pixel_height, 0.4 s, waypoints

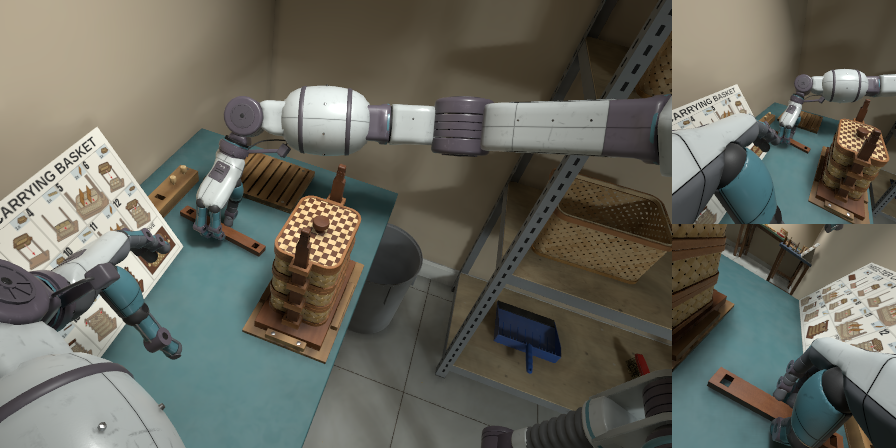R -145 767 742, 0 100 0, -50 0 -87, 21, tips 21 34 153, 34 75 155, 9 76 154. L -153 539 382, 55 81 21, 35 0 -93, 119, tips 21 26 145, 30 -142 146, 5 -143 148. Base. Camera 795, 10 69 71, 99 -15 0

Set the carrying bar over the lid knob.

R224212080499513500485t501515496i499492497m500493497 L165294256t501500500i500500500m500501500 B500500500
